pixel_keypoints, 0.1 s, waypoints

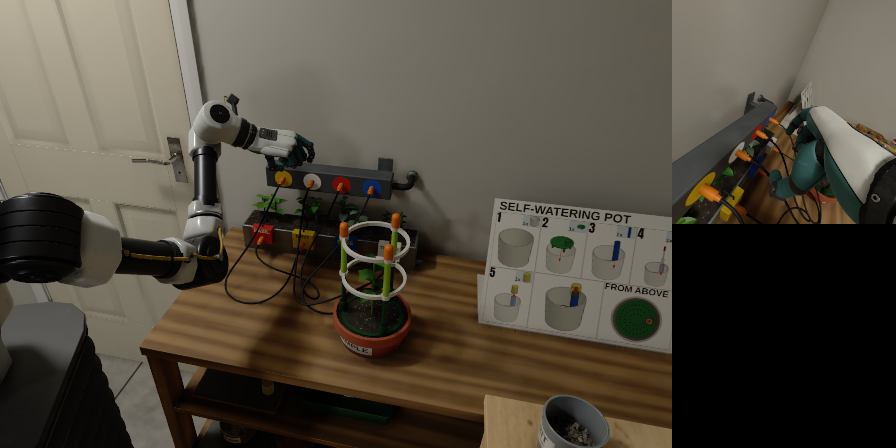R -97 -143 1149, 34 58 74, 94 -24 -25, 39, tips 14 10 115, 15 84 117, 7 43 74, -10 40 66, -21 39 60. Base. Camera 823, 0 -84 -54

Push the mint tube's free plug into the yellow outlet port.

R433360495441419497466406499t500499500i500500500m500500500r500500499l501500500 B500500500
